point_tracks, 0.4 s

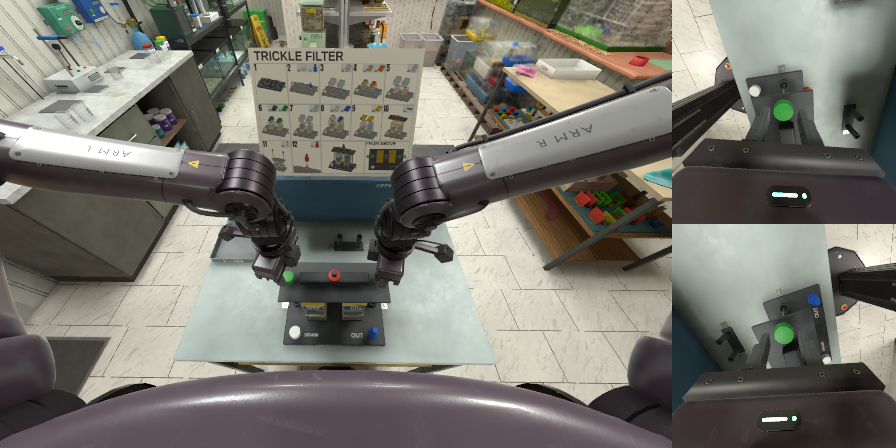R 111 118 528, 0 61 79, -24 77 -59, 40. L -120 115 530, 0 61 79, 24 -77 60, 40. Base. Head 0 52. Camera 725, 0 -61 -79
0: (392.4, 246.2, 0.433)
1: (383.4, 261.8, 0.546)
2: (380.4, 285.0, 0.510)
10: (273.3, 244.1, 0.435)
11: (288.8, 260.5, 0.548)
12: (279.3, 283.1, 0.512)
base: (0.000, 0.000, 0.000)
head: (0.000, 0.909)

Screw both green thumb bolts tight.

0: (392.1, 248.2, 0.440)
1: (374.5, 264.4, 0.551)
2: (389.6, 285.1, 0.518)
10: (274.6, 246.5, 0.442)
11: (280.9, 263.3, 0.553)
12: (289.7, 283.6, 0.521)
head: (-0.002, 0.909)
